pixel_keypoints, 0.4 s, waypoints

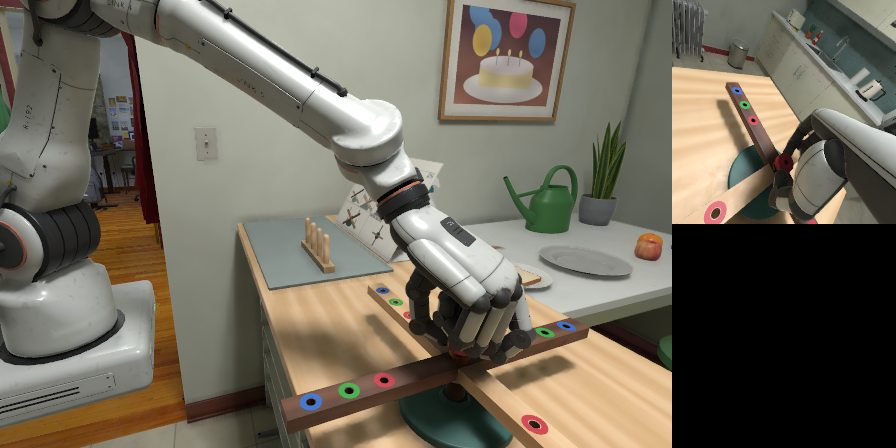R 157 164 442, -1 96 29, 81 17 -56, 14, tips 25 42 154, 25 90 156, 9 64 88, -15 61 79, -31 59 72. Base. Camera 367, 1 -96 -28

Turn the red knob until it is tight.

R632559503616683499626697503t500505498i501494497m500499500r500500500l501500500 B500500500
